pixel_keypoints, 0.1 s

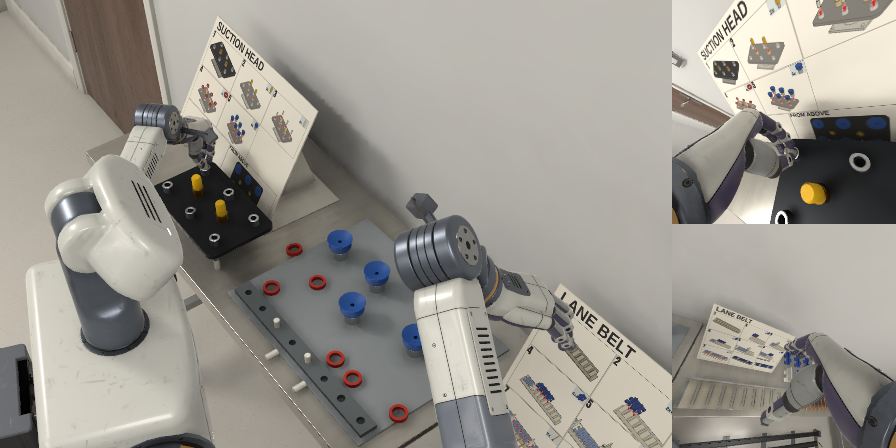R 207 138 1171, 3 71 70, 96 -22 18, 96, tips 15 -12 123, 21 106 124, 4 106 125, -13 107 122, -28 104 102. L -284 -138 2076, 5 67 74, -35 71 -61, 3, tips 16 -37 124, 24 -55 125, 6 -55 125, -10 -43 56, -22 -42 51. Base. Camera 1445, -3 -71 -70

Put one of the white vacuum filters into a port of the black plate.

R680568500t500500500 L358343502366410503369402501t501492498i499506498m499504498r500500500l500500500 B500500500
